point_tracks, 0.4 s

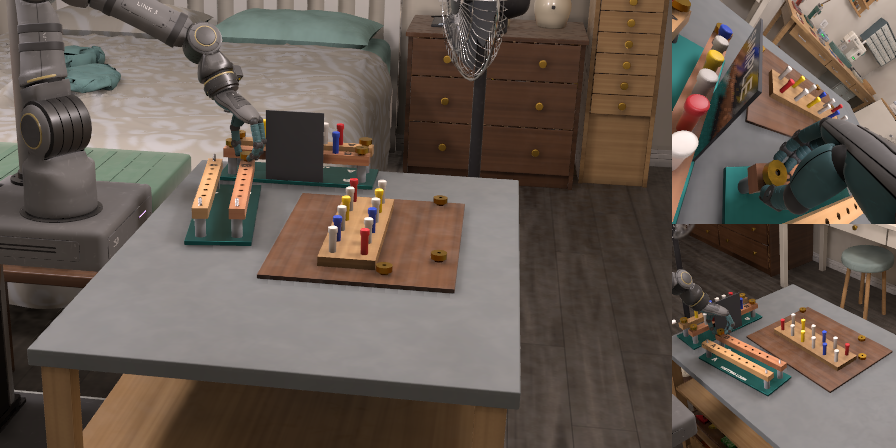R -164 -131 2055, -3 94 34, 74 25 -63, 26, tips 12 19 104, 18 58 105, 3 58 104. Base. Camera 662, 2 -94 -34
0: (245.9, 87.7, 2.014)
1: (237.3, 149.1, 2.070)
2: (254.4, 154.5, 2.041)
3: (0.012, 0.019, 0.104)
4: (0.018, 0.058, 0.105)
5: (0.003, 0.058, 0.104)
base: (0.000, 0.000, 0.000)

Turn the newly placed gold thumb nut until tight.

0: (245.1, 86.9, 2.013)
1: (233.1, 151.4, 2.051)
2: (258.4, 150.6, 2.058)
5: (0.003, 0.059, 0.104)
